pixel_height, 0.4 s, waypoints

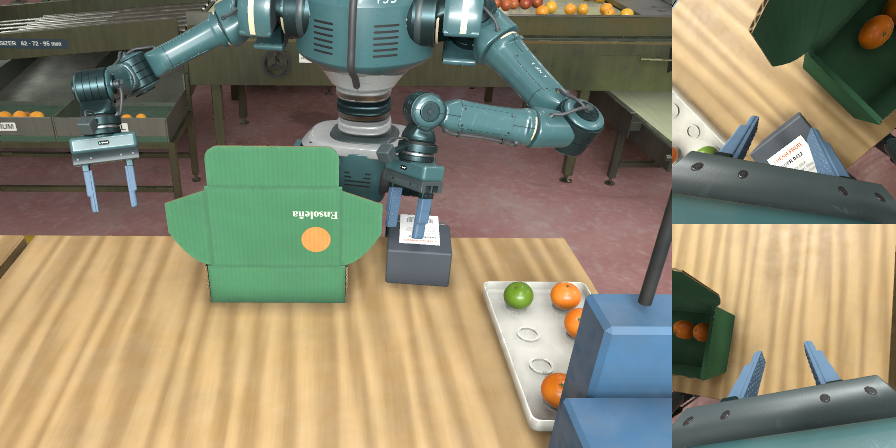R -394 530 1006, 15 90 -42, -94 0 -33, 55. L 129 564 990, -13 95 -27, -52 17 84, 68. Base. Camera 692, 0 49 87, 100 -1 0

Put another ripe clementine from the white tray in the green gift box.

R114202162500500500500 L486240115499479500500
